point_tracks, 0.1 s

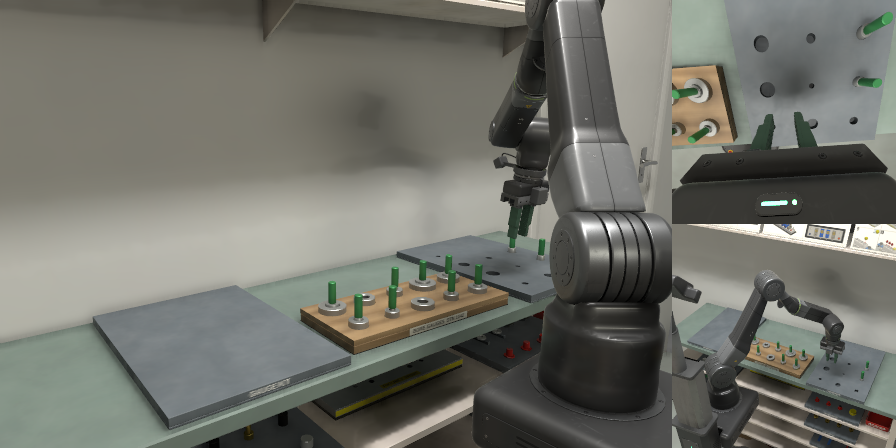R 420 18 1241, -7 95 32, 81 -13 57, 29. Base. Camera 420, 0 -97 -23
0: (526.8, 180.1, 1.204)
1: (510.4, 232.1, 1.228)
2: (523.6, 229.3, 1.255)
base: (0.000, 0.000, 0.000)

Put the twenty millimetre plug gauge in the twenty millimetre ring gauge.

0: (536.6, 177.6, 1.241)
1: (520.4, 228.0, 1.267)
2: (533.0, 225.2, 1.294)
